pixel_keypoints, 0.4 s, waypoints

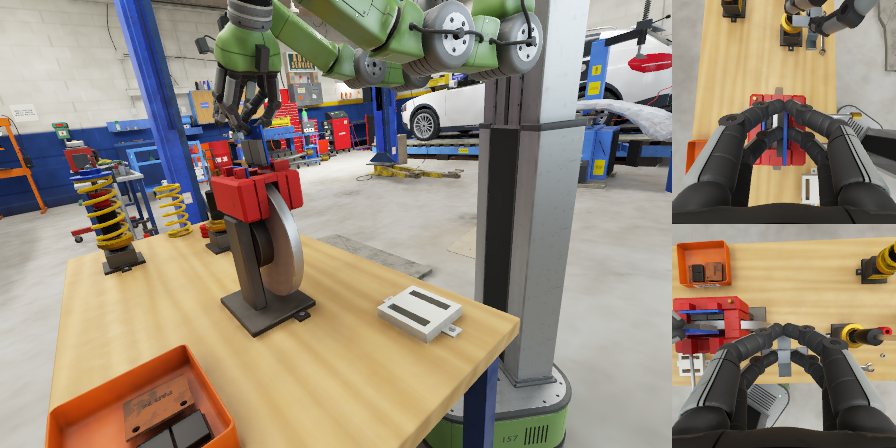R -227 -216 656, -22 97 5, -62 -18 76, 0, tips 19 -7 146, 18 6 146, -18 14 146, -18 -14 146. L -155 -176 535, -23 70 67, 77 -29 57, 0, tips 18 6 146, 18 -7 146, -18 -6 147, -18 10 147. Base. Camera 331, -11 -94 -32

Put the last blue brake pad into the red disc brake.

R404262500t500502499i500497499m500495499r500505499 L422258526422363521412366522t500498499i500503499m500505498r500496498 B500500500
